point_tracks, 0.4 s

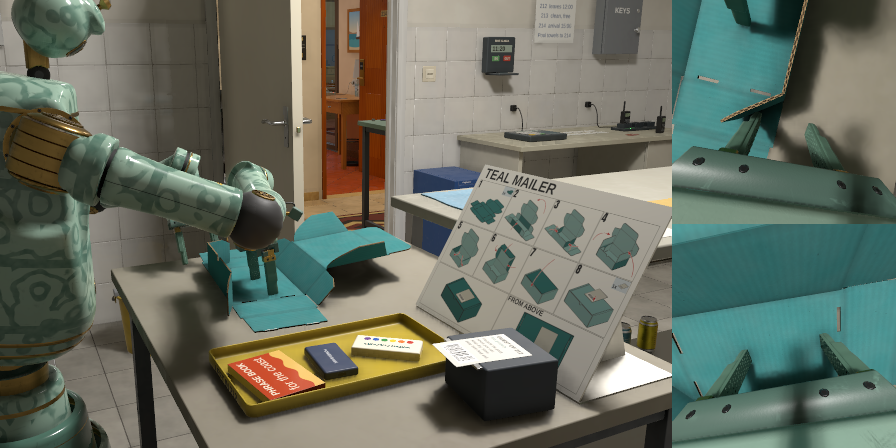R -150 118 1422, 9 95 29, 43 22 -87, 96. L -306 73 1552, 21 97 -8, -92 17 -36, 62. Base. Camera 478, 0 -97 -25
0: (255.1, 224.8, 1.388)
1: (253.2, 272.1, 1.472)
2: (272.4, 288.4, 1.371)
10: (189.5, 203.8, 1.561)
11: (181.7, 258.8, 1.537)
12: (217.4, 252.1, 1.567)
base: (0.000, 0.000, 0.000)

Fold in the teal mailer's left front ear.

0: (255.0, 228.3, 1.389)
1: (253.0, 275.4, 1.474)
2: (272.1, 292.0, 1.373)
10: (206.6, 210.8, 1.498)
11: (193.6, 267.5, 1.475)
12: (231.1, 263.4, 1.504)
